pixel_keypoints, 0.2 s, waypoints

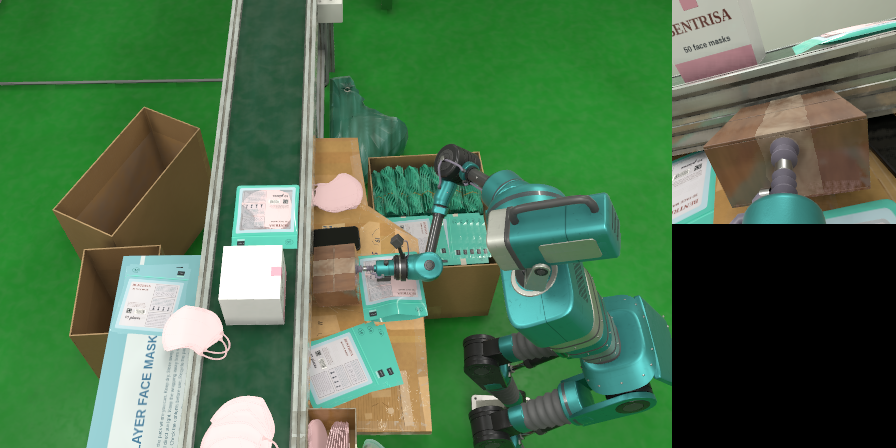R 47 112 1879, -100 3 4, -1 -82 57, 0. Camera 2363, -2 -57 -82

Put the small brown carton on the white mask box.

R567556490520559483520548483
